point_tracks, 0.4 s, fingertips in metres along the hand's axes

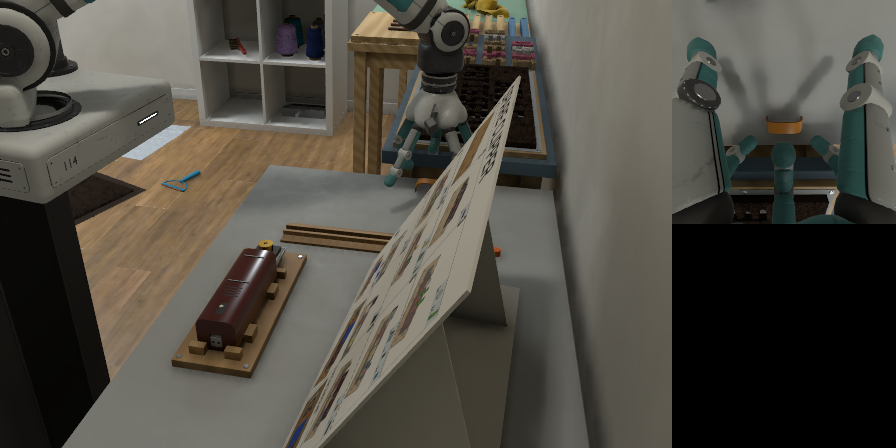R 176 -103 1204, 0 87 50, -39 -45 80, 100, tips 0 -109 137, 105 -34 136, 26 36 147, 12 -17 94, -43 -14 147. Base. Camera 1364, 0 -87 -50
0: (436.0, 103.7, 1.144)
1: (448.7, 179.9, 1.156)
2: (415.1, 154.4, 1.252)
3 thumb: (0.000, -0.109, 0.137)
4 index: (0.105, -0.034, 0.136)
5 middle: (0.026, 0.036, 0.147)
6 ring: (0.012, -0.017, 0.094)
7 little: (-0.043, -0.014, 0.147)
base: (0.000, 0.000, 0.000)

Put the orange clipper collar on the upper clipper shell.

0: (435.0, 117.5, 1.157)
1: (447.6, 192.9, 1.168)
2: (414.0, 166.2, 1.265)
3 thumb: (0.000, -0.112, 0.135)
4 index: (0.109, -0.035, 0.133)
5 middle: (0.026, 0.037, 0.147)
